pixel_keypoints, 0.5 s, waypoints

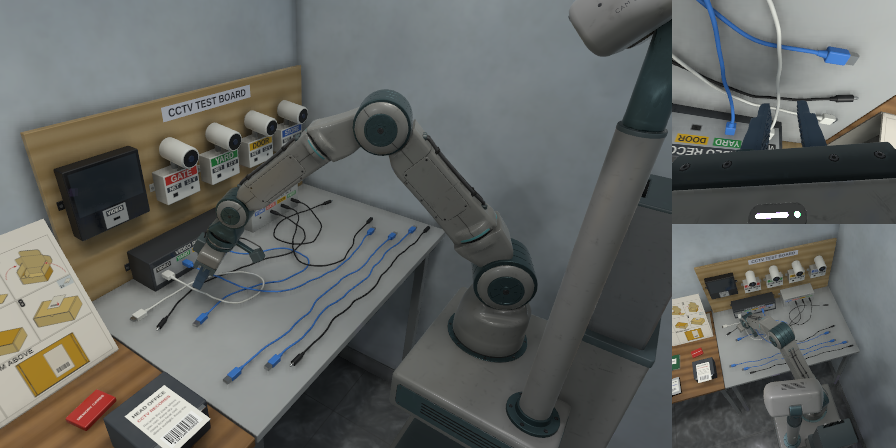R -312 127 1047, -48 72 51, -14 51 -85, 28. Base. Camera 717, 3 -86 -51

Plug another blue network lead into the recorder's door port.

R399558422379619403382639404 B500500500
